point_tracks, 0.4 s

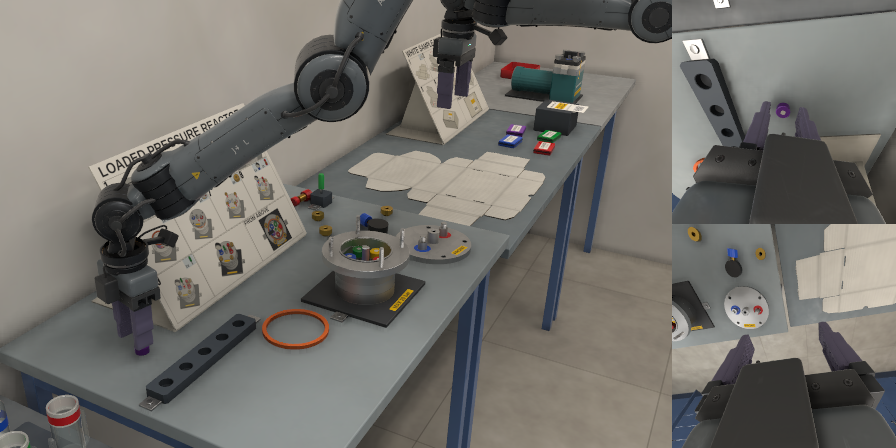R 242 -264 1514, -1 90 43, 47 -38 80, 94. L -314 171 1147, -1 90 43, -72 -30 62, 38. Base. Camera 1510, 1 -90 -43
0: (457.1, 36.0, 1.462)
1: (442.7, 101.7, 1.468)
2: (461.4, 88.6, 1.560)
10: (125.3, 265.0, 1.096)
11: (123.9, 325.3, 1.165)
12: (144.3, 340.0, 1.129)
base: (0.000, 0.000, 0.000)

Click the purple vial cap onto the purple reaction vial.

0: (457.0, 36.0, 1.462)
1: (442.6, 101.6, 1.468)
2: (461.4, 88.6, 1.560)
10: (127.9, 275.1, 1.105)
11: (126.2, 334.3, 1.175)
12: (146.6, 349.2, 1.139)
